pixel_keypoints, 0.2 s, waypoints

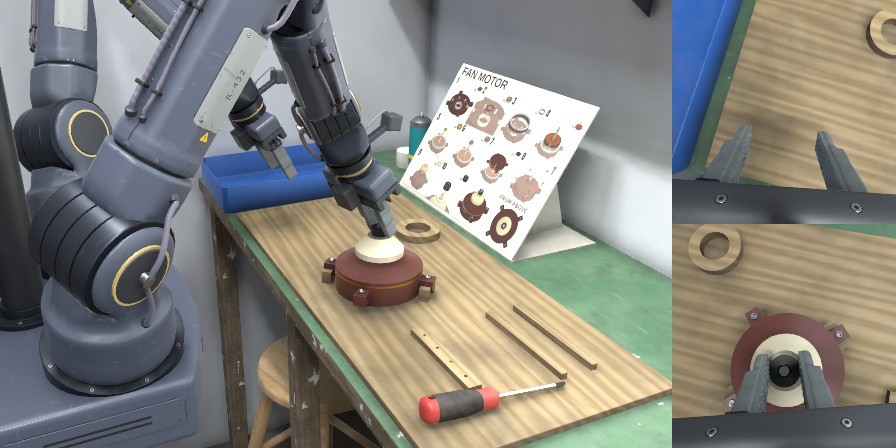R 71 1 1094, 36 68 64, 65 31 -70, 26. L -103 -107 1308, 40 70 59, 55 34 -77, 58. Base. Camera 568, 0 -91 -41

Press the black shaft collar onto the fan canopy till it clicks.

R518416500531491505558509495 L414338499 B500500501
